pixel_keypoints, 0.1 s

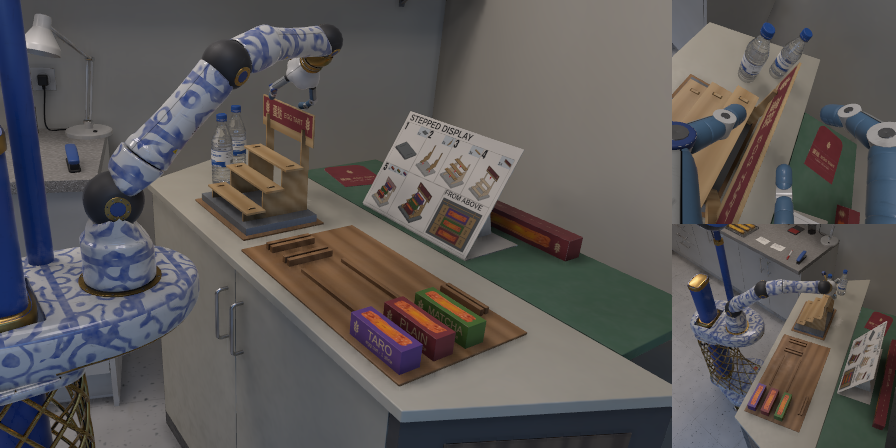R -125 -350 1683, -42 30 86, 83 -27 50, 77, tips 0 -47 147, 40 23 147, -40 23 147. Base. Camera 675, 6 -92 -39

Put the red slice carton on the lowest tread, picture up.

R467255488435298491470283491t500498500i503502500m497502500 B500500500
